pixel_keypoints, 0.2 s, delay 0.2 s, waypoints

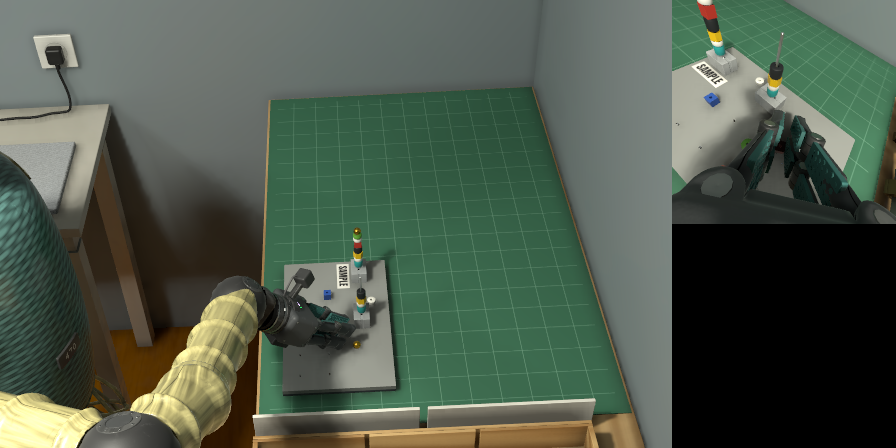R 1 183 1673, 66 26 70, 47 58 -66, 12. Camera 1315, -4 -74 -67

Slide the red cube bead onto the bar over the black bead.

R449536493502570481505587481
